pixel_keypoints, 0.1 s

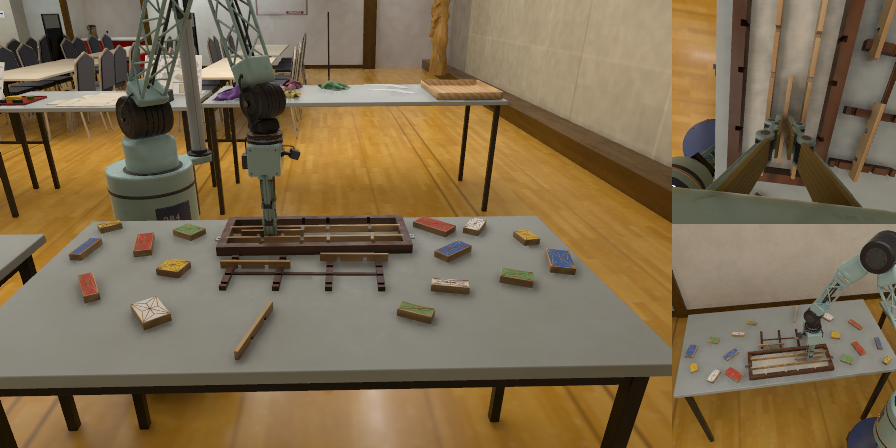R -179 8 1324, 0 91 41, 2 41 -91, 7. Base. Camera 585, 0 -91 -41

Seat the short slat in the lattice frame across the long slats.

R432431494434492492434496497 B500500500
